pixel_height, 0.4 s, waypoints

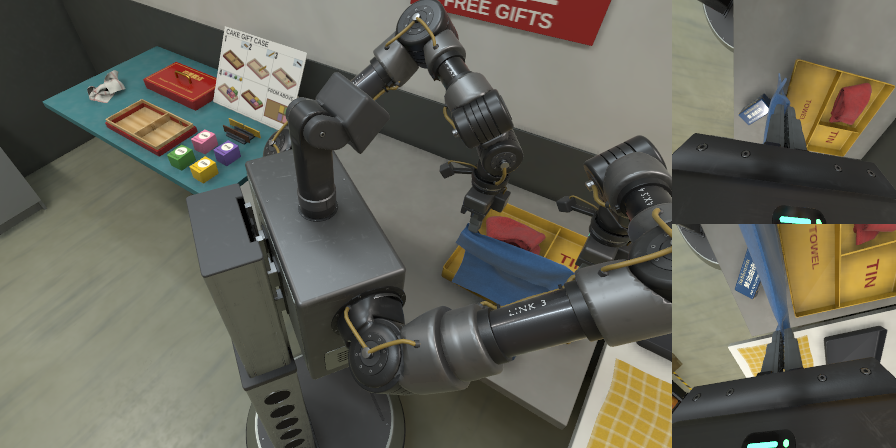R 457 707 491, 1 100 0, 61 0 79, 4. L 280 708 628, 0 100 0, 61 0 80, 3. Base. Camera 979, -3 74 67, 100 4 0

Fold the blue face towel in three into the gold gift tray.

R581273272500500500496 L474224271500500500497 B500500499
